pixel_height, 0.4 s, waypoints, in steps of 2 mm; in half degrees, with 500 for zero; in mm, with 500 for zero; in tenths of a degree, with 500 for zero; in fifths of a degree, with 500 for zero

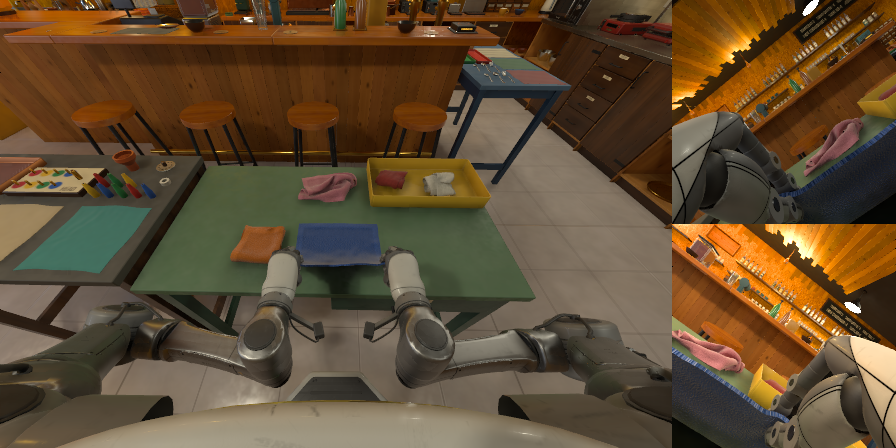R 130 506 293, 1 79 61, 0 -61 79, 0, tips 17 41 135, 26 57 136, 7 56 136, -11 51 132. L -101 508 295, 0 79 61, 0 61 -79, 0, tips 17 -41 136, 25 -55 136, 7 -55 136, -11 -51 132. Base. Head 0 50. Camera 1415, 0 77 64, 100 0 0

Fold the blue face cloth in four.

R386264453501500500500t503521492i496486494m499493496r500501500 L296264452501500500501t503477492i497513495m499506497r500500500 B500500500
